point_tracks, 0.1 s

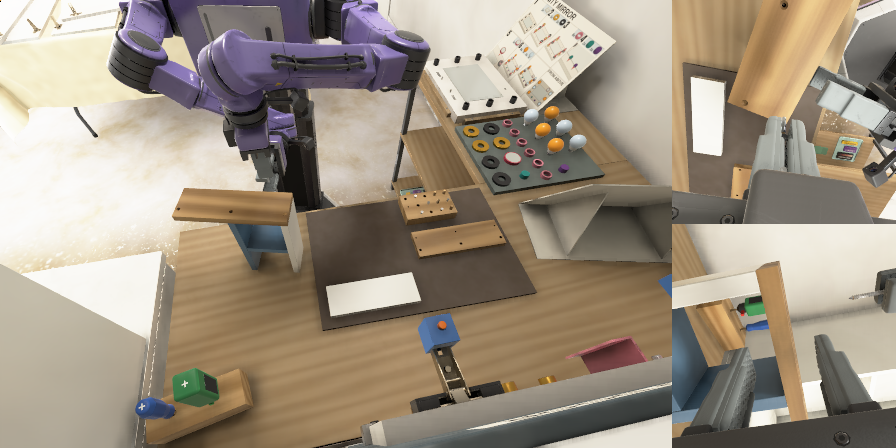R -163 -88 740, -7 83 -56, -2 -56 -83, 50. L -140 -108 629, 2 55 83, -17 -82 55, 7. Base. Camera 799, -2 -56 -83
0: (274.0, 148.8, 0.808)
1: (267.5, 194.5, 0.770)
2: (261.4, 174.4, 0.711)
10: (248.5, 117.6, 0.529)
11: (263.4, 163.3, 0.636)
12: (264.1, 173.0, 0.622)
base: (0.000, 0.000, 0.000)

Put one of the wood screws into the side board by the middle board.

0: (273.9, 148.7, 0.808)
1: (267.5, 194.4, 0.770)
2: (261.4, 174.3, 0.711)
10: (204.5, 124.4, 0.513)
11: (227.0, 171.7, 0.618)
12: (226.8, 179.4, 0.607)
